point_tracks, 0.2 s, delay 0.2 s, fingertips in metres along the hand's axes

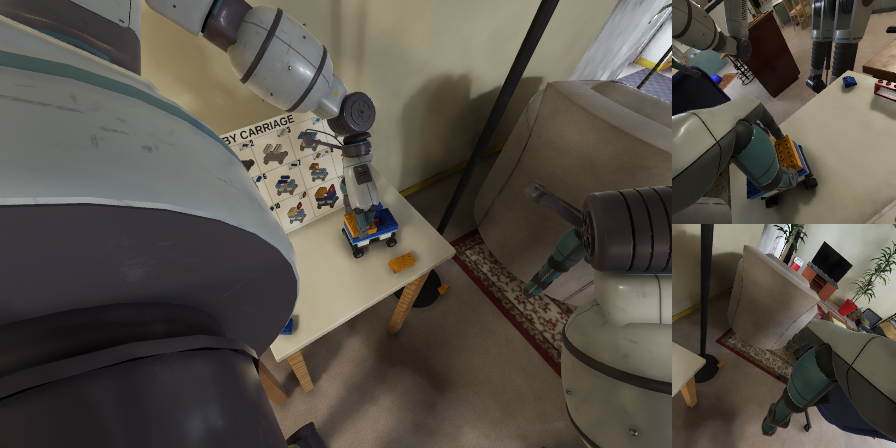R 381 75 513, 0 60 80, 85 -42 31, 119, tips 21 -14 152, 30 130 154, 6 130 155. L 49 -7 752, -2 59 80, -36 -75 55, 37, tips 21 -19 153, 21 -96 154, 9 -56 79. Base. Head 58 53. Camera 1456, 0 -60 -80
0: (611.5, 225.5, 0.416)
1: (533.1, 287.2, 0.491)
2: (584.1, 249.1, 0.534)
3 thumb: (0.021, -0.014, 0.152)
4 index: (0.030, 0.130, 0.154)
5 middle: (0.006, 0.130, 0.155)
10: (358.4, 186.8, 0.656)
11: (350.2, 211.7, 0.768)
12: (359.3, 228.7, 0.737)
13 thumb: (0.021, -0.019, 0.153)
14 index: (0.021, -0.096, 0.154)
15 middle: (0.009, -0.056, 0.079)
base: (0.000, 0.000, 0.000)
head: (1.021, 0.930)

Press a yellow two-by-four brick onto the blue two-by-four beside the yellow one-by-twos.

0: (611.5, 225.4, 0.416)
1: (533.1, 287.1, 0.491)
2: (584.0, 249.0, 0.534)
10: (358.3, 187.6, 0.658)
11: (351.4, 214.5, 0.766)
12: (358.0, 227.0, 0.743)
13 thumb: (0.024, -0.048, 0.147)
14 index: (0.025, -0.067, 0.148)
15 middle: (0.009, -0.055, 0.080)
